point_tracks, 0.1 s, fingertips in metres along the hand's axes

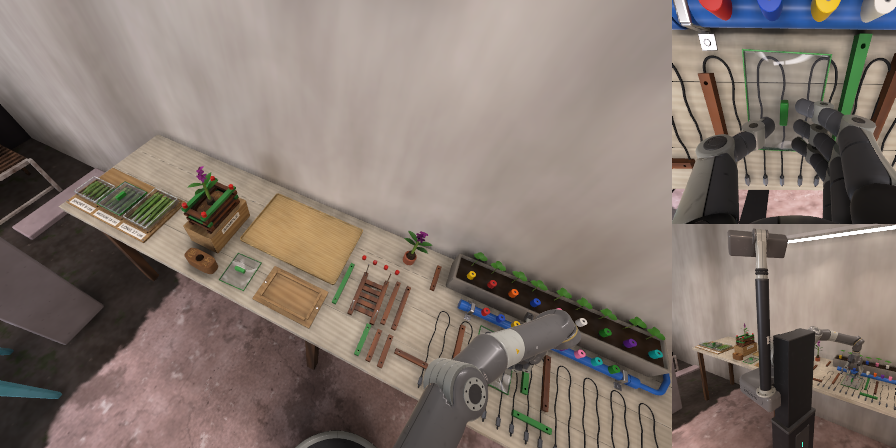R 575 444 1040, -7 58 81, 88 42 -23, 24, tips 0 -25 176, 30 23 178, 0 23 178, -30 23 178. Base. Camera 1139, 6 -58 -81
0: (522.5, 343.3, 0.943)
1: (496.1, 349.1, 1.045)
2: (509.1, 355.8, 1.035)
3 thumb: (0.000, -0.025, 0.176)
4 index: (0.030, 0.023, 0.178)
5 middle: (0.000, 0.023, 0.178)
6 ring: (-0.030, 0.023, 0.178)
base: (0.000, 0.000, 0.000)

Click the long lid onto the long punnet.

0: (517.3, 344.9, 0.967)
1: (492.0, 350.5, 1.069)
2: (504.6, 357.0, 1.059)
4 index: (0.030, 0.022, 0.178)
5 middle: (0.000, 0.022, 0.178)
